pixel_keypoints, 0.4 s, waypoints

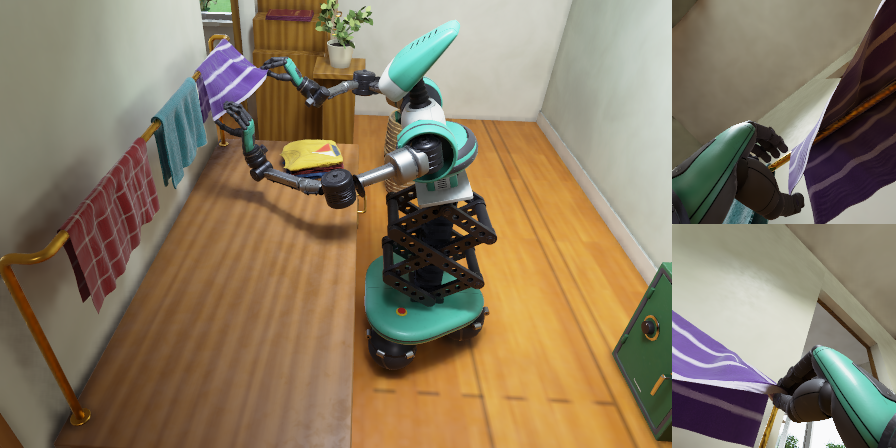R -255 -554 1718, -100 -4 6, 0 -81 -59, 0, tips 16 41 124, 21 52 126, 4 48 126, -13 47 122, -28 49 109. L -358 -351 1535, -84 -47 -26, -54 67 52, 57, tips 15 -11 125, 21 -83 125, 4 -83 126, -12 -83 122, -28 -85 109. Base. Camera 1737, 2 -81 -59

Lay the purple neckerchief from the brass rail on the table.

R461269500t503529486i498482492m500491495r500500500l500501500 L416358494377344496388312493t500500500i500499500m500500500r500500500l500501500 B500500500
